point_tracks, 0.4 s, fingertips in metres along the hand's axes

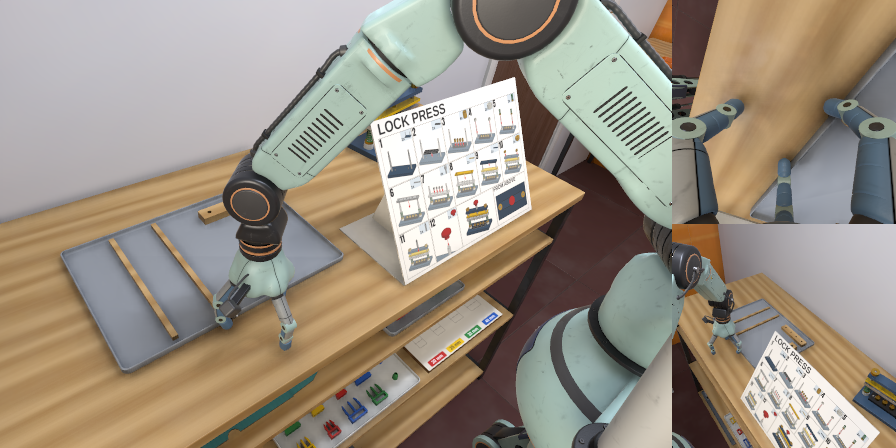R -116 152 734, -6 79 61, -64 -51 58, 100, tips 0 -58 147, 50 29 147, -50 29 147. Base. Camera 612, 9 -76 -64
0: (260.6, 262.6, 0.660)
1: (284.6, 341.5, 0.699)
2: (243.9, 294.8, 0.769)
3 thumb: (0.000, -0.058, 0.147)
4 index: (0.050, 0.029, 0.147)
5 middle: (-0.050, 0.029, 0.147)
base: (0.000, 0.000, 0.000)

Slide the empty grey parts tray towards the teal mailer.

0: (242.7, 236.7, 0.699)
1: (266.5, 313.1, 0.738)
2: (228.8, 270.3, 0.808)
4 index: (0.050, 0.030, 0.147)
5 middle: (-0.051, 0.030, 0.146)
